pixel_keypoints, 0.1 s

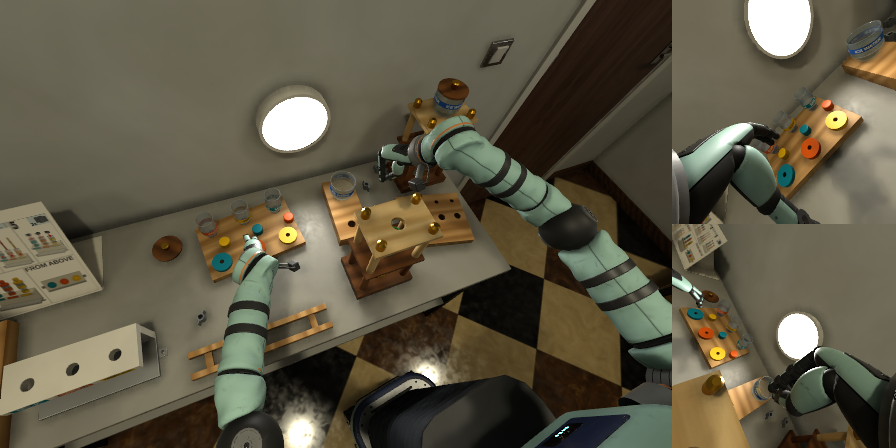R 113 -107 713, -8 49 87, -68 -66 32, 0, tips 13 38 102, 21 41 105, 4 41 105. L -197 95 810, -7 49 87, 43 80 -42, 81, tips 13 20 97, 18 -99 98, 3 -100 100. Base. Camera 965, 7 -49 -87

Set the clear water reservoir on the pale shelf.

R562371499t500499500i500499500m500500500 L415523500t500501501i500500500m500500500 B522521440
